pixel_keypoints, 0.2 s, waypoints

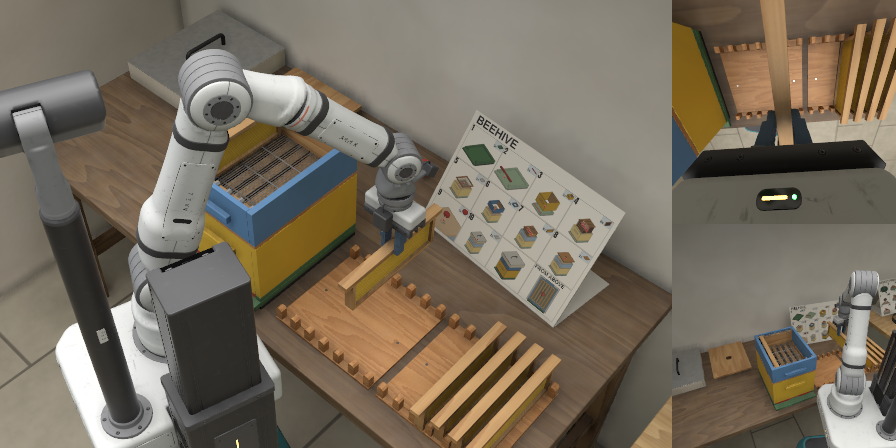R 108 39 1696, 0 68 73, 73 50 -47, 21. Base. Camera 1552, 0 -68 -73

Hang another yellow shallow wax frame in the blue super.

R538424502532487499539495505 B500500500
